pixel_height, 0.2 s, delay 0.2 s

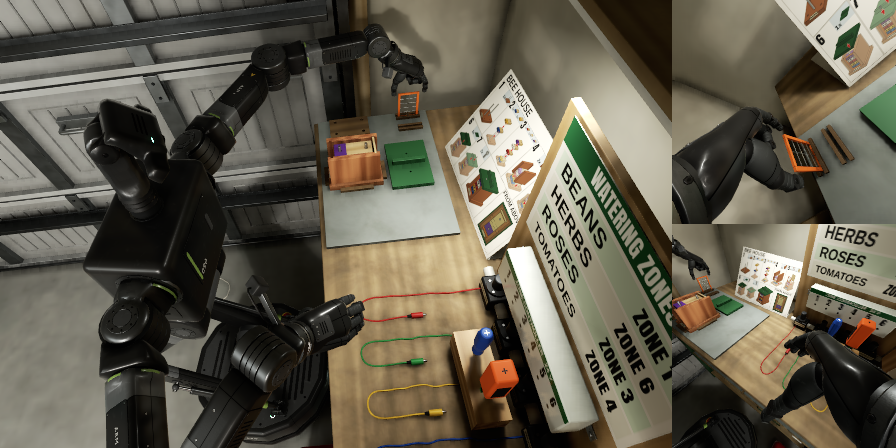R -95 758 335, -16 87 47, 95 0 32, 96, tips 15 -12 123, 21 106 124, 4 106 125, -13 107 122, -28 104 102. L 149 895 1136, -1 99 14, -100 0 -8, 55, tips 15 1 124, 15 -95 125, 6 -44 74, -10 -41 66, -22 -39 59. Base. Camera 1015, -8 81 58, 100 9 0

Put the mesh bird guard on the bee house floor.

R323310257t500500500 L408092112500500500496t500496500i500505500m500500499r500500500l500500500 B500500500
